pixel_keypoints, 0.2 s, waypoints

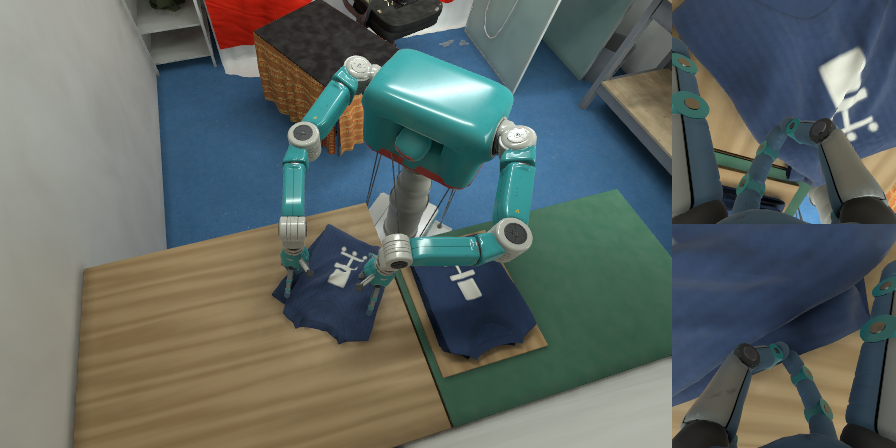R -127 145 1179, -5 62 78, -98 -19 9, 0, tips 0 -4 122, 89 0 115, 0 7 122, -86 0 116. L 96 171 1097, -24 49 84, -97 -17 -18, 0, tips 0 5 122, 90 0 114, 0 -6 123, -87 0 116. Base. Camera 1132, 0 -50 -86

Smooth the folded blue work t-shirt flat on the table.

R456537505462571505453568505t500493501i506500495m500503501r491500493 L546562499t500498499i501500499m500504498r500500500
